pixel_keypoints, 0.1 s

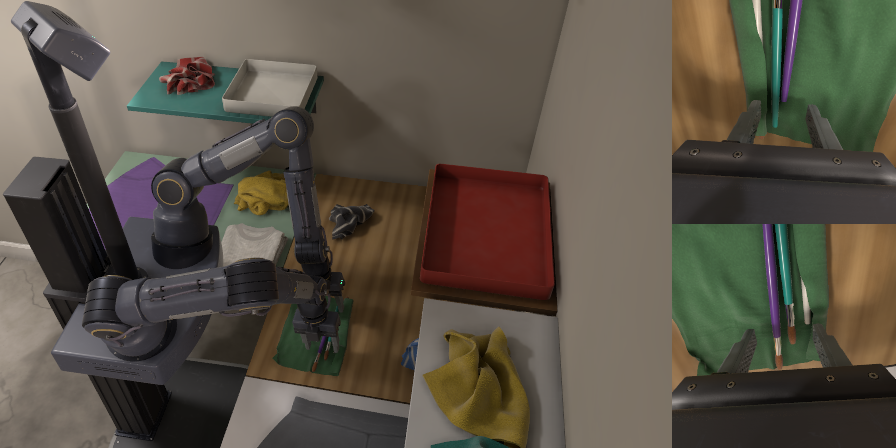R -36 319 1638, 13 73 67, 97 6 -25, 66. L -16 229 1728, 21 73 65, -95 0 31, 52. Base. Camera 2154, -2 -71 -70

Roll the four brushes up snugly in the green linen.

R478638502470679502501684502 L483580502 B500500500
